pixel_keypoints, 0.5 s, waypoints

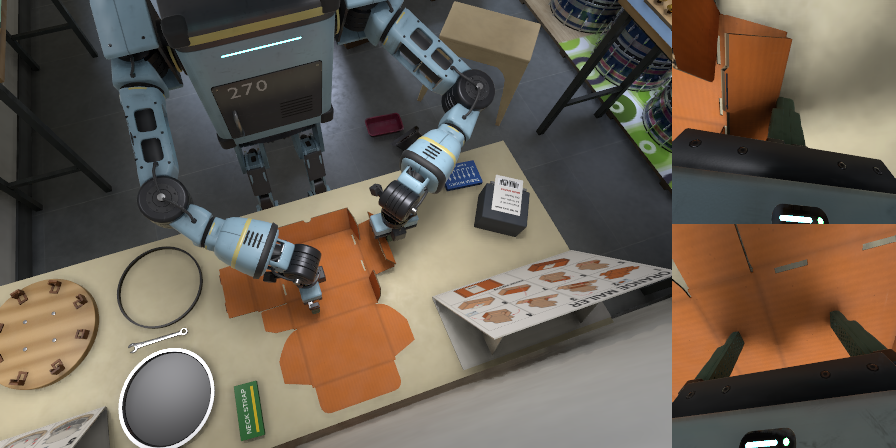R -71 172 1039, 1 41 91, -30 -87 39, 110. L 146 34 1066, 2 42 91, 95 -29 11, 0. Base. Camera 1873, -1 -41 -91

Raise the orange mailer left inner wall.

R469577514480633511466562514 L549487467550513471540518470 B500500500
